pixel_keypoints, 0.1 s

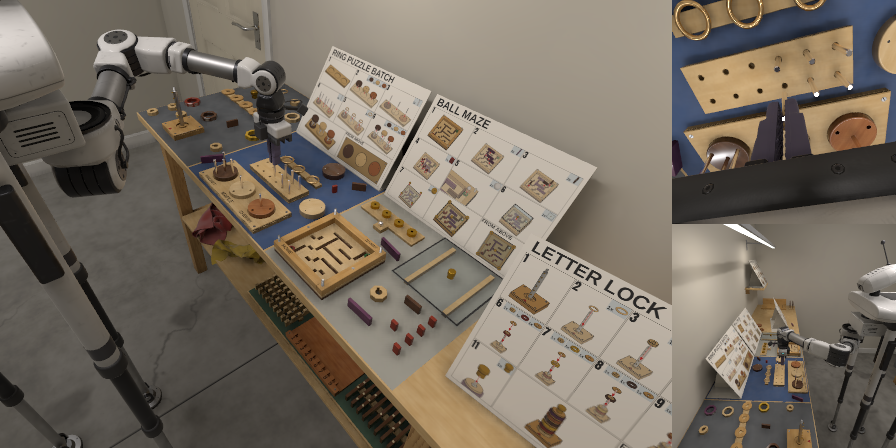R -168 -178 1110, -4 75 66, 63 53 -57, 5. Base. Camera 696, 4 -75 -66

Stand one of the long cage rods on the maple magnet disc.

R424325466426387466430391470 B500500500
